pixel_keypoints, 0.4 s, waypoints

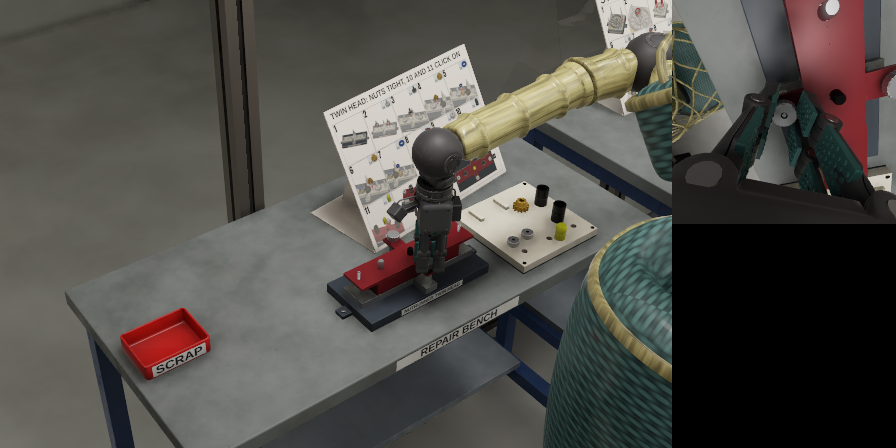R 171 63 1767, 0 80 61, -7 -60 79, 21. Base. Camera 1211, 0 -80 -60

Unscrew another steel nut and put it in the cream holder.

R594472501593563499589537503 B500500500
